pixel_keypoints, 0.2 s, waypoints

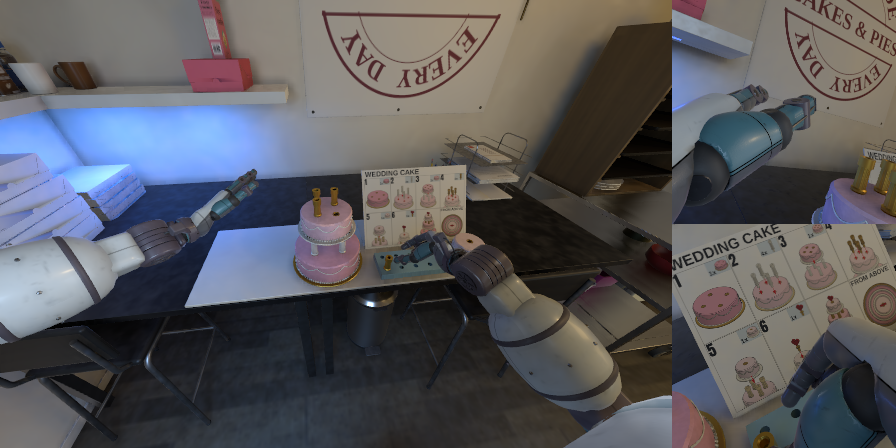R 209 89 699, -63 32 71, 51 -51 69, 27, tips 22 26 153, 22 91 155, 9 55 92. L -226 -29 657, 81 19 55, 8 90 -43, 58, tips 88 -109 107, 46 -181 114, 8 -193 122. Base. Head -18 37. Camera 1474, 0 -80 -61

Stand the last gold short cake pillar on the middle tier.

R599532518561553517566540516t500500500i500499500m500500500 L377470501422500504423469498t501500500m500499498 B500500500 E500500
